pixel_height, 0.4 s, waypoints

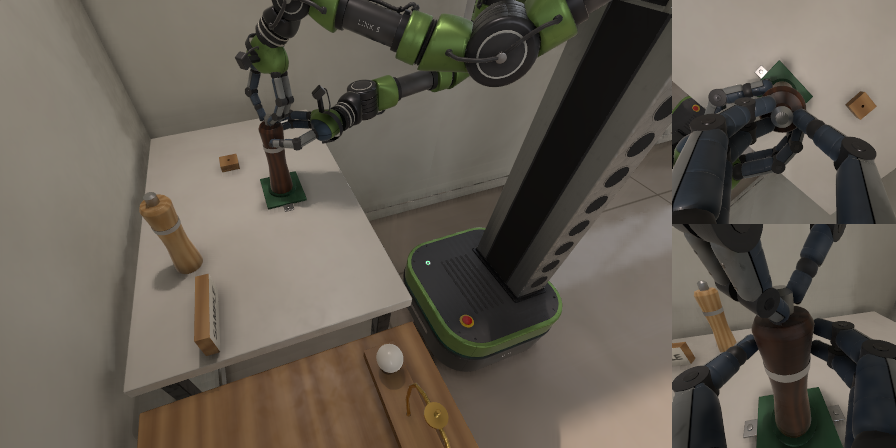R -151 399 655, -98 8 -20, -20 0 98, 47, tips 0 -32 145, 12 33 147, -12 32 146. L -157 352 658, -12 97 -21, -85 0 52, 15, tips 0 16 146, 12 -16 147, -12 -16 146. Base. Camera 564, -2 73 68, 100 3 0

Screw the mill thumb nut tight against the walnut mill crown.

R273133165501451500483t500523493i500479495m500481496 L269115212501596499485t500486493i500511496m500510496 B500500500
